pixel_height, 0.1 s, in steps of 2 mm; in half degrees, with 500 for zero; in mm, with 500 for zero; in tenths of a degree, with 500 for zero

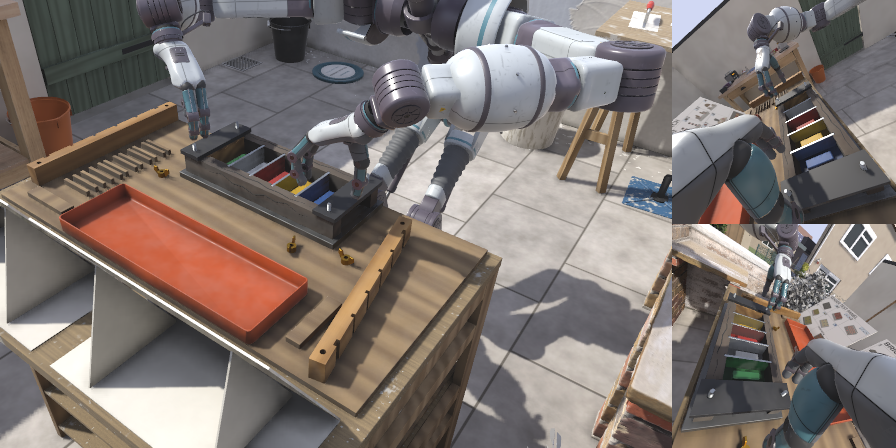R -290 618 1194, 2 100 -4, 42 -4 -91, 92, tips 21 1 153, 30 112 155, 5 114 154. L 18 616 959, -4 100 1, 91 4 -42, 89, tips 21 -6 153, 30 -116 155, 6 -114 154. Base. Camera 1571, 3 60 80, 100 -4 0

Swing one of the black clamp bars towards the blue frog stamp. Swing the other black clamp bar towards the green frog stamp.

R200119476499482499485t500509500i500496500m500492500 L338177477502508502488t500495500i500509500m500507500 B500500500
